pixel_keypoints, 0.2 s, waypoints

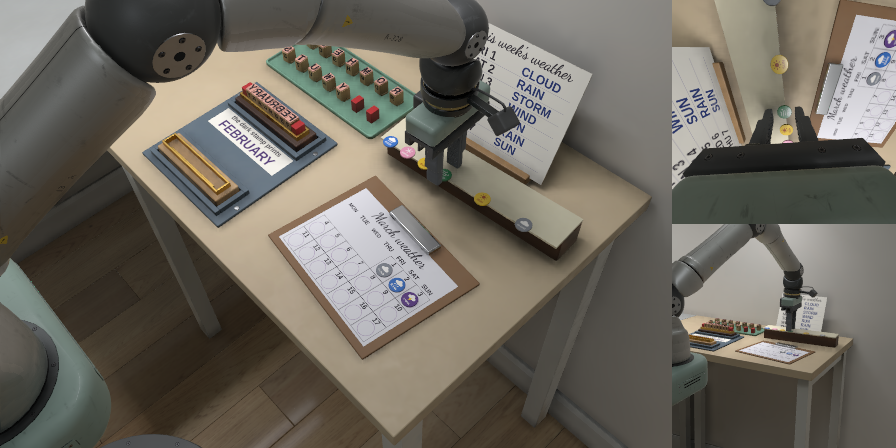R 148 -78 941, 8 61 79, -71 59 -38, 31. Camera 1548, -9 -61 -79

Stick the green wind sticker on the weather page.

R611320505
